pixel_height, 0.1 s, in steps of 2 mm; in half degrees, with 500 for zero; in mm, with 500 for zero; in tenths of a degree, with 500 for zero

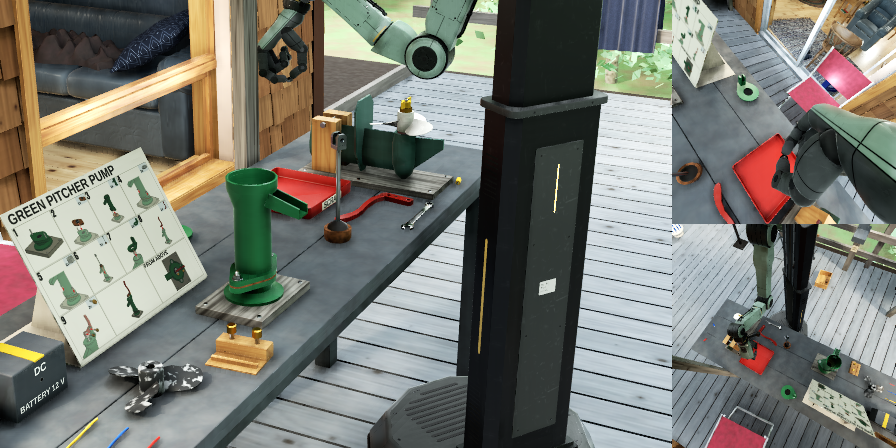R -102 667 2476, 33 93 -15, -94 34 5, 0, tips 23 42 129, 24 68 131, 8 53 80, -14 50 71. Base. Camera 1761, 0 38 92, 100 -1 0

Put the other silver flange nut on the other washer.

R289080547500500500500t500503499i500498499m500499501r500500501 B500500560
